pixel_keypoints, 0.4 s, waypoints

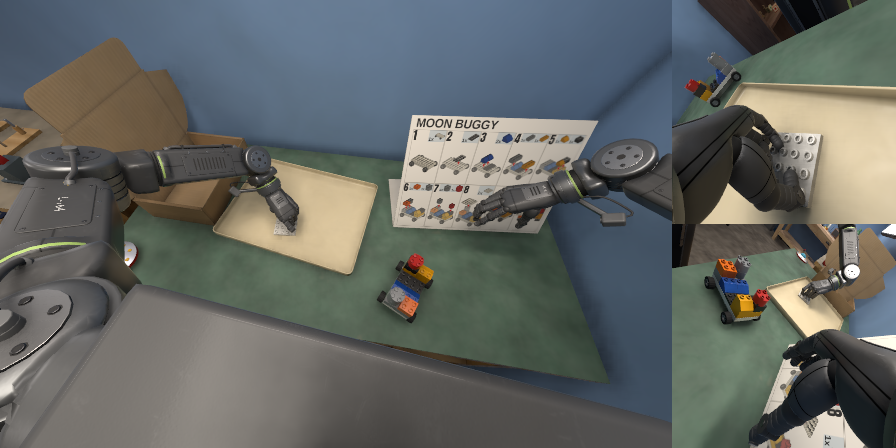R 376 -3 518, 0 52 86, -99 -10 6, 80, tips 13 -7 104, 18 85 106, 3 85 106, -11 86 102, -23 82 89. L -148 4 666, 1 51 86, -68 -63 38, 16, tips 14 -19 91, 14 -59 91, 5 -37 56, -9 -35 50, -18 -34 46. Camera 581, 0 -52 -86

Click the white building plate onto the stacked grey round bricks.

R701447501685501500637494501t500500500i500501500m500500500r500500500l499503498 L442461474449496473453502481t501489497i502511496m500499497r500500499l500499498
